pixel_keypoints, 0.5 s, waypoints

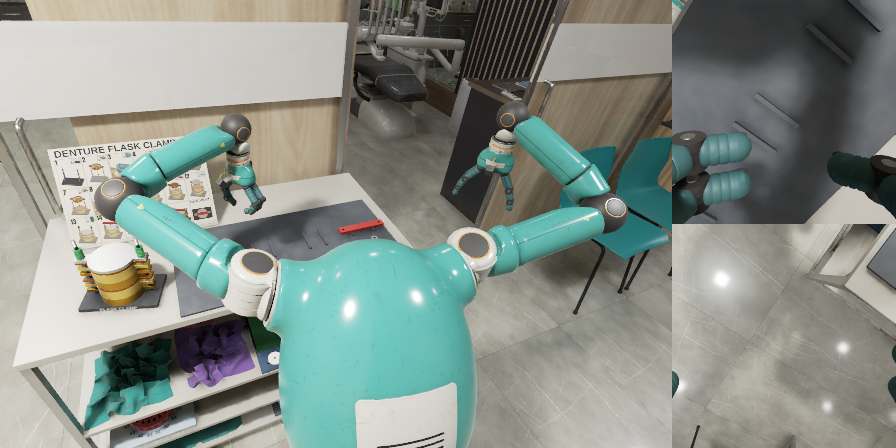R 413 -77 1047, -7 79 61, -87 -35 35, 126, tips 0 -75 146, 12 74 147, -12 74 147. L -260 -44 1036, -9 79 61, -85 -37 36, 41, tips 0 33 133, 12 -25 130, -12 -25 130. Base. Camera 810, 8 -79 -61

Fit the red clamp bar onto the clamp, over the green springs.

R659401500671471500619446500 L471428605464471601475484596t500495497i500499500m500500500 B500500500
